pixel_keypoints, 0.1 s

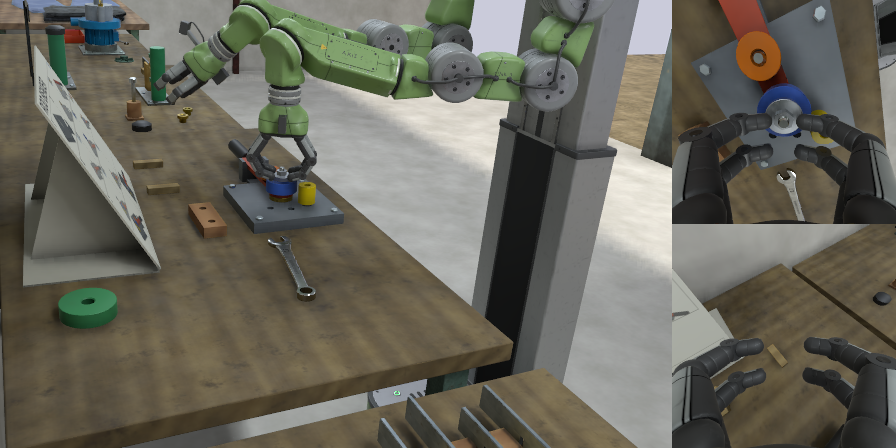R -356 -280 1517, -76 50 41, 24 -37 90, 39, tips 19 -27 130, 18 28 130, -18 27 130, -18 -28 130. L -105 -87 1362, -7 92 40, 100 6 3, 23, tips 19 19 131, 18 -20 130, -18 -19 130, -18 19 130. Base. Camera 1424, 7 -92 -39

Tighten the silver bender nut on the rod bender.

R372254500328308500340299500i500500500m500501500r500500500 L447340500457432500432430500t500500500i500500500m500500500r500500500 B500500500
